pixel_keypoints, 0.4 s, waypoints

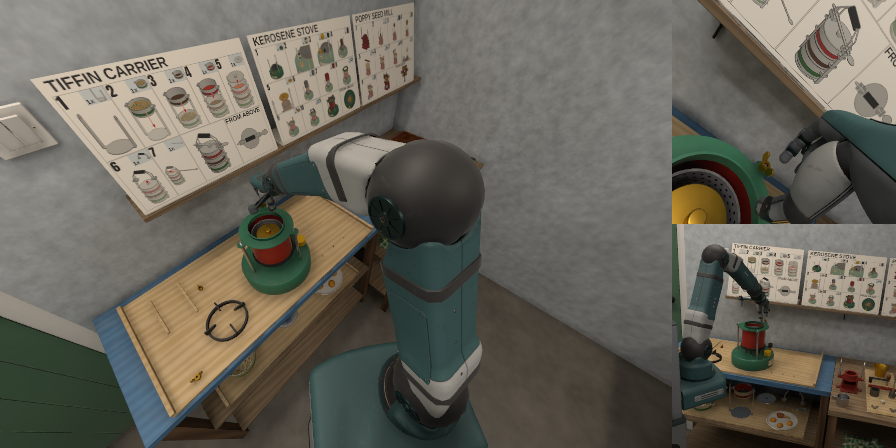R -211 -66 725, -9 52 85, -62 -70 36, 29, tips 15 16 124, 15 77 125, 6 43 74. Base. Camera 773, 0 -66 -75

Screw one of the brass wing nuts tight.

R424424501434475498427458500t500500500i500501500m500500499 B500500500
